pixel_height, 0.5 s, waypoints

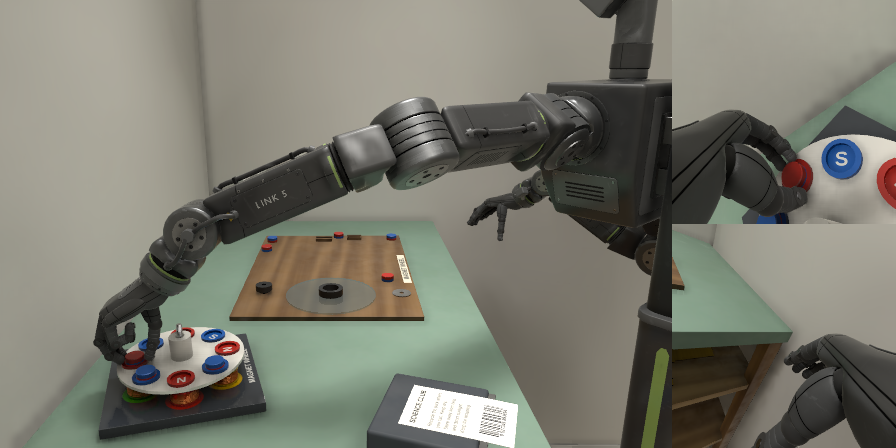R 387 417 1405, -35 93 -3, -58 -20 79, 81, tips 13 -10 103, 18 89 104, 3 90 105, -11 90 102, -24 88 86. L -276 372 680, -1 100 1, 99 1 12, 24, tips 12 -19 105, 20 -57 106, 6 -56 105, -8 -35 50, -18 -33 46. Base. Camera 430, 0 27 96, 100 1 0

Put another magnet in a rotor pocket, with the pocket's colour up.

R484228013 L133352058500500500510t501504499i500494500m500493500r500500504l500500501 B500500500
